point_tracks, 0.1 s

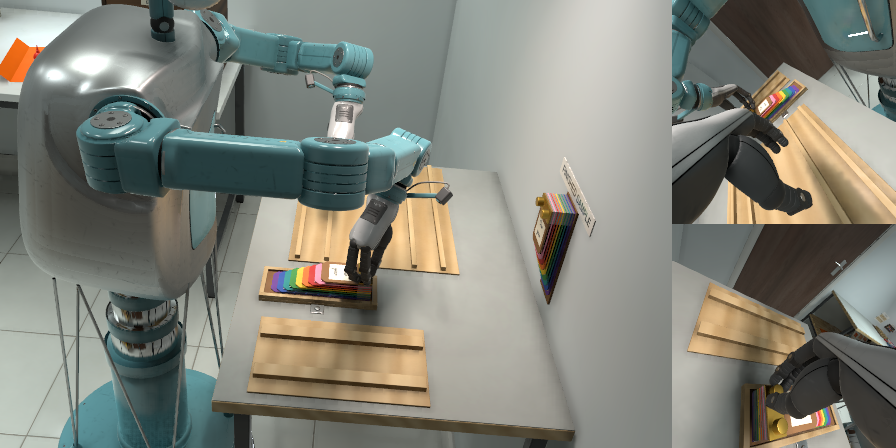R 53 87 1211, -8 82 56, -61 41 -68, 10, tips 16 32 125, 25 56 126, 7 58 125. L -1 -113 1429, -7 83 56, 5 -56 83, 65, tips 15 -7 124, 21 -87 125, 4 -87 125. Base. Camera 808, 7 -82 -56
0: (372.6, 215.8, 1.143)
1: (370.4, 268.9, 1.221)
2: (360.2, 276.8, 1.200)
3: (0.016, 0.032, 0.125)
4: (0.025, 0.056, 0.126)
5: (0.007, 0.058, 0.125)
10: (338.6, 115.1, 1.362)
11: (335.3, 158.3, 1.464)
12: (333.2, 178.7, 1.394)
13: (0.015, -0.007, 0.124)
14: (0.021, -0.087, 0.125)
15: (0.004, -0.087, 0.125)
base: (0.000, 0.000, 0.000)

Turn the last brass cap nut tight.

0: (372.5, 215.8, 1.144)
1: (368.6, 270.3, 1.218)
2: (361.8, 275.5, 1.204)
3: (0.016, 0.040, 0.123)
4: (0.023, 0.054, 0.125)
5: (0.007, 0.057, 0.125)
10: (338.6, 115.2, 1.362)
11: (335.3, 158.4, 1.464)
12: (333.3, 178.8, 1.394)
13: (0.015, -0.006, 0.125)
15: (0.004, -0.086, 0.126)
